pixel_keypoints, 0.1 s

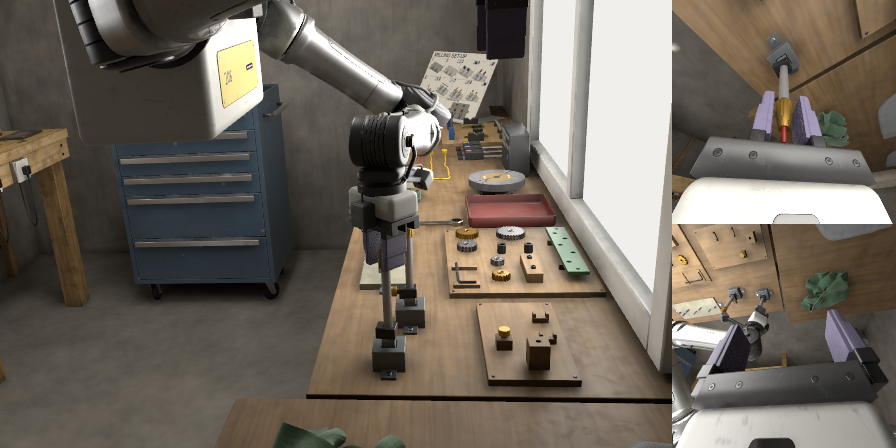R 182 -201 746, 7 94 33, -10 33 -94, 94. L 72 48 988, 7 94 33, 61 22 -76, 25. Camera 555, -7 -94 -33

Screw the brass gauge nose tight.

R662100500 L544431500555551506541545494
